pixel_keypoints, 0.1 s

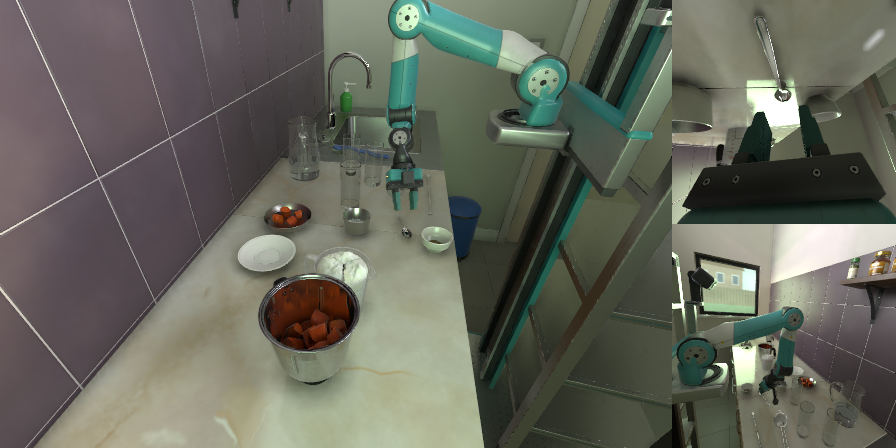R 200 -53 949, 5 100 -1, 100 -5 7, 36. Camera 568, -1 -82 -57

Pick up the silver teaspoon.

R566413506559475506575474505
